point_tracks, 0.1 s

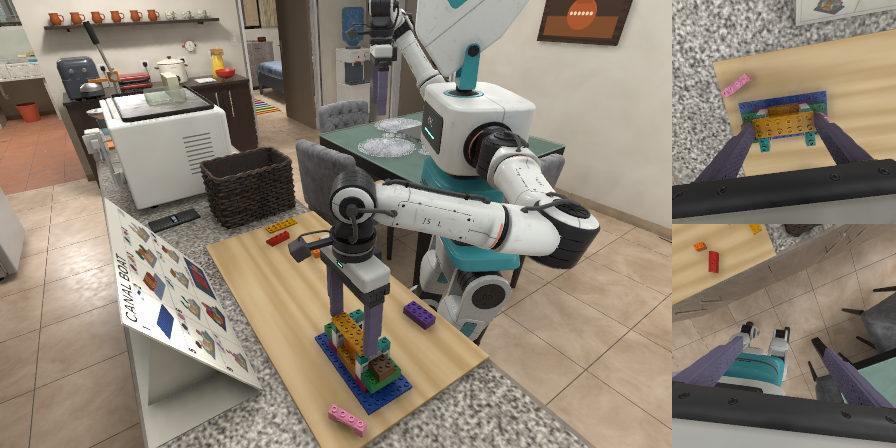R 129 -358 1089, 3 85 52, -2 -52 85, 128. L 29 182 634, 2 85 53, -52 -44 73, 95. Base. Camera 601, -3 -85 -52
0: (379.2, 60.8, 1.026)
1: (380.9, 110.3, 1.026)
2: (375.0, 98.5, 1.152)
10: (351.8, 273.7, 0.571)
11: (334.6, 306.8, 0.676)
12: (371.0, 349.5, 0.592)
base: (0.000, 0.000, 0.000)

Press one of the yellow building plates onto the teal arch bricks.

0: (379.1, 60.8, 1.026)
1: (380.8, 110.4, 1.025)
2: (374.9, 98.5, 1.152)
10: (351.5, 277.1, 0.576)
11: (336.2, 311.4, 0.677)
12: (369.1, 350.3, 0.600)
